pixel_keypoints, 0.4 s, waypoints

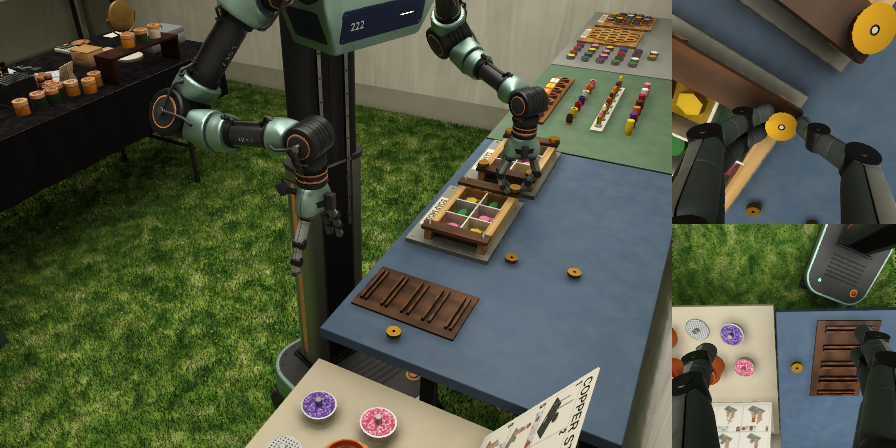R -39 47 1190, 4 83 55, 48 -50 72, 126, tips 0 -75 146, 12 74 147, -12 74 147. L 477 -99 1599, 3 84 55, 100 -1 -6, 21, tips 0 18 145, 12 -17 146, -12 -24 147. Base. Camera 881, -4 -84 -55

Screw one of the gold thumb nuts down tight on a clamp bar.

R475457499459565499496507499m500500500 L683381498686448490669439507t500502500i500498500m500499499 B500500499
